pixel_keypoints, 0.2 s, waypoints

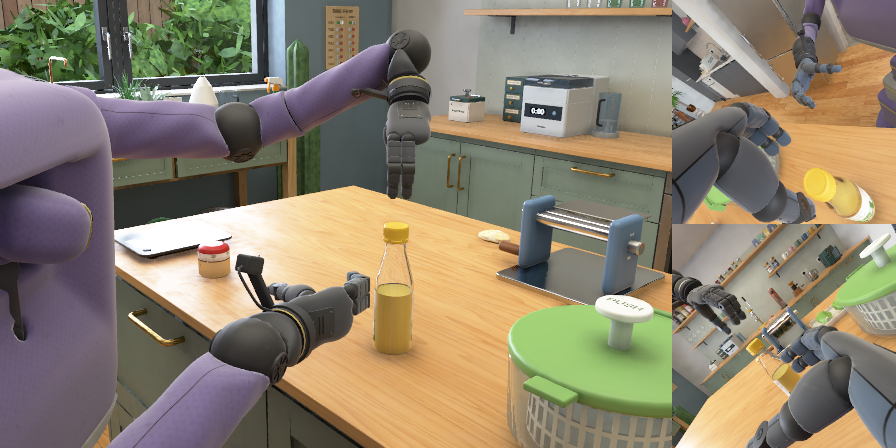R -25 78 833, -22 -15 96, 98 -3 21, 82, tips 17 -8 105, 26 89 107, 7 89 107. L 88 -59 973, -1 96 27, 0 -27 96, 57, tips 17 -4 106, 26 -76 107, 7 -76 107. Camera 480, 1 -96 -29

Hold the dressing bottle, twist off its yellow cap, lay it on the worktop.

R490678512446622522524621503t500500499m500500500 L564311500560429498563446502t500500500i500499500m500500500
